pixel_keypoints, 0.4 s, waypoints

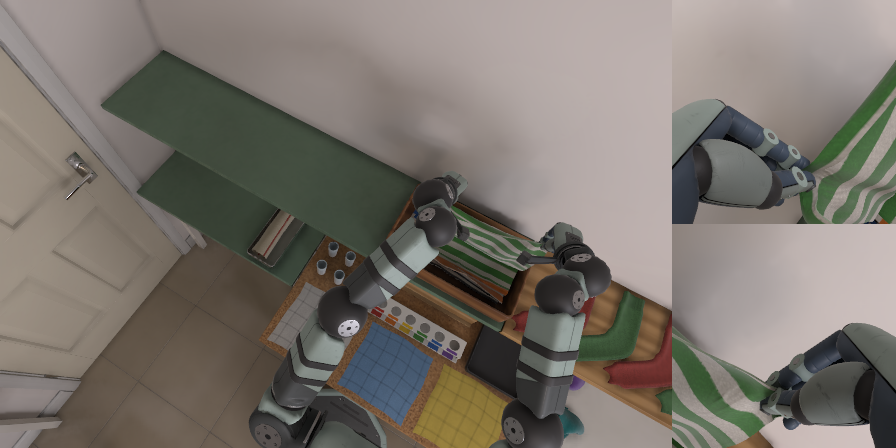R 451 46 832, 2 28 96, 46 -86 24, 0, tips 10 38 105, 18 41 105, 4 41 107, -10 38 102. L 256 -55 882, 5 31 95, -65 73 -21, 0, tips 15 -33 105, 18 -44 106, 4 -36 104, -11 -38 102. Base. Camera 1431, 6 -42 -91

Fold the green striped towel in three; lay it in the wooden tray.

R731521517696554510699542512t506531482i497480490m501487492 L619444515600485508605476510t503468482i497523489m501506496r500500500 B500500500
